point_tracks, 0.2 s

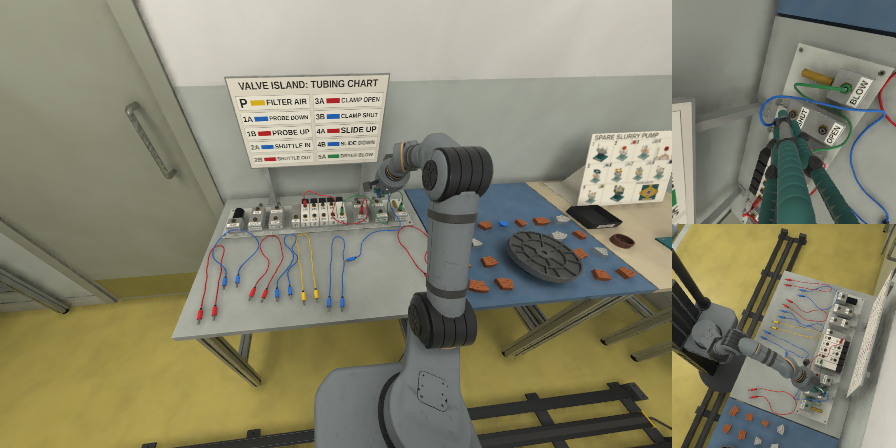R 173 -126 893, -6 18 98, 90 43 -3, 14. Base. Head -5 44. Camera 632, 0 -72 -69
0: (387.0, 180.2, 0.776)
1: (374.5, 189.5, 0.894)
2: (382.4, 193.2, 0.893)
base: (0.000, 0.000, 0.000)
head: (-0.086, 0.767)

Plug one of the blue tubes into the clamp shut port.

0: (386.6, 181.6, 0.779)
1: (375.8, 191.4, 0.897)
2: (380.5, 193.6, 0.896)
